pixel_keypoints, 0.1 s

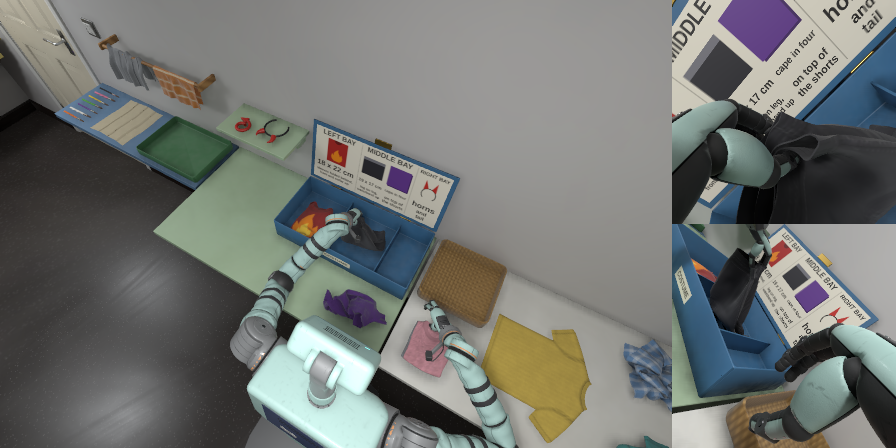R 303 301 1189, -7 21 97, -15 -97 20, 43, tips 12 11 104, 18 68 106, 3 67 106. L 75 -3 1419, 9 39 92, -46 83 -31, 0, tips 17 -45 100, 18 -58 104, 4 -49 106. Base. Camera 1385, 1 -56 -83

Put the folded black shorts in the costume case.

R605638500594653499590620501t501500501i500500500m500500500 L515485499515507500517500500t500481488i499515495m500514493 B500500500
